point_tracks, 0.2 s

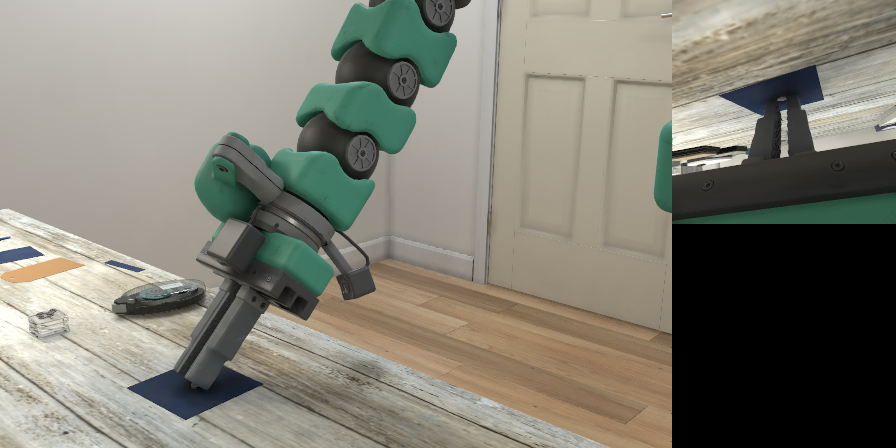R -109 113 633, -52 82 -23, 63 19 -75, 8. Camera 292, 0 -96 -26
0: (278.5, 240.5, 0.661)
1: (188.1, 360.6, 0.644)
2: (206.1, 372.2, 0.623)

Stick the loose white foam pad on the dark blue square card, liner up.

0: (277.2, 242.1, 0.662)
1: (186.2, 361.6, 0.647)
2: (208.0, 375.6, 0.622)
